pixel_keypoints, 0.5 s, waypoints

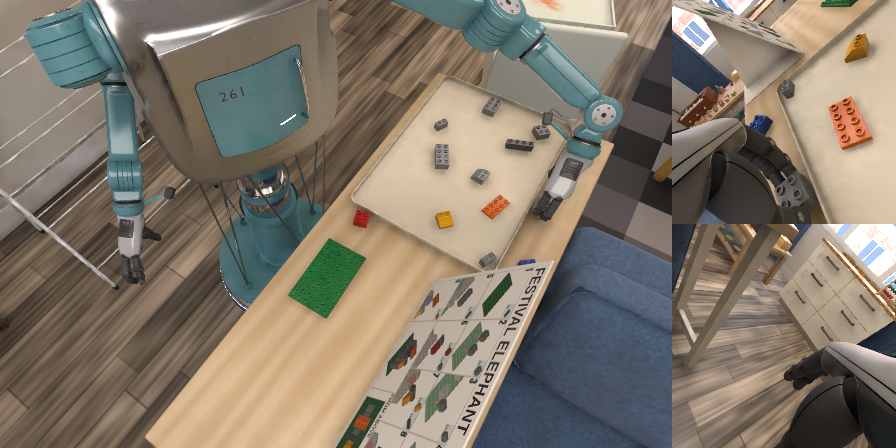R -457 84 1088, 3 51 86, -17 85 -50, 96, tips 15 -12 123, 21 106 124, 4 106 125. L 466 -43 1003, 3 51 86, 43 -78 45, 27, tips 15 -26 124, 24 -67 125, 6 -68 125. Base. Camera 1658, -3 -51 -86

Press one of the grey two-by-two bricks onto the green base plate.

R292513500t500500500i500500500m500500500 L734406469712451468708466475t503472491i498514496m500512495 B500500500
